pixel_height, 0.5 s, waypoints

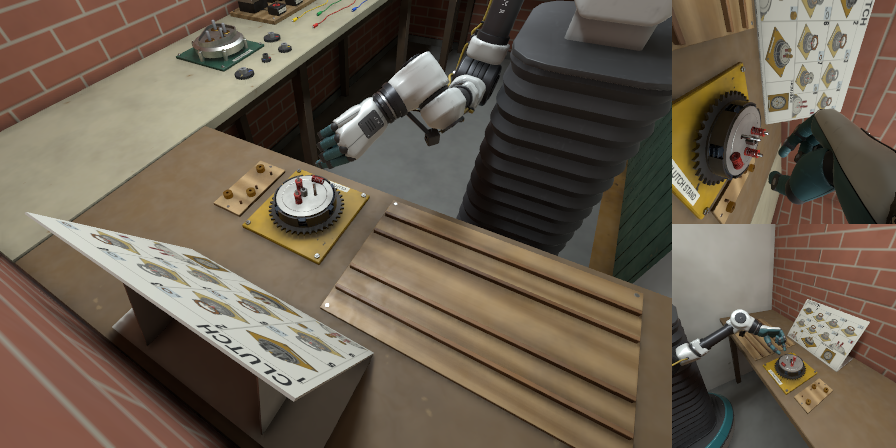R -46 432 539, -74 61 29, -40 -4 -92, 10, tips 15 29 124, 15 64 125, 7 44 74, -10 40 66, -21 39 60. Base. Camera 558, -4 76 65, 100 6 0

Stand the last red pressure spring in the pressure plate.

R318155122500500498500t501500500i501499500m500500499r500500500l500500500 B500498500
